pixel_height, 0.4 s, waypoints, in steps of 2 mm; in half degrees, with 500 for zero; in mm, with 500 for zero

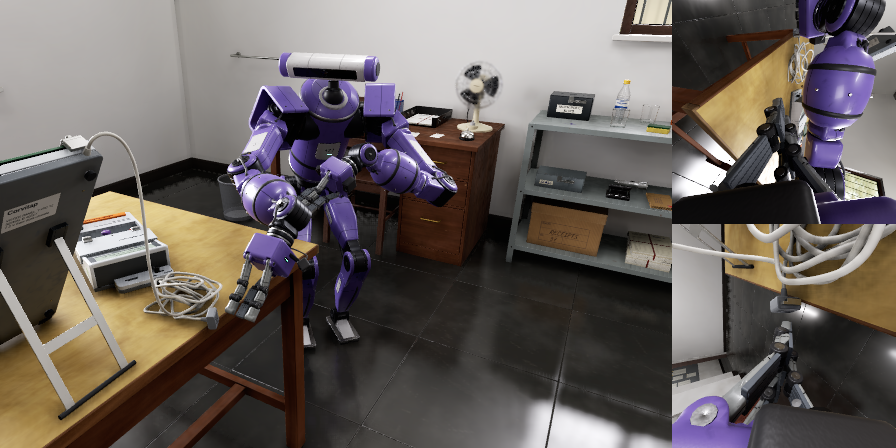R -190 580 870, -38 62 -69, 30 79 54, 0. L -83 490 1254, -68 41 -61, -15 -89 -42, 0. Camera 1376, 0 40 92, 100 -1 0

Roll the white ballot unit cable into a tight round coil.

R233311397502500496501 L303204443
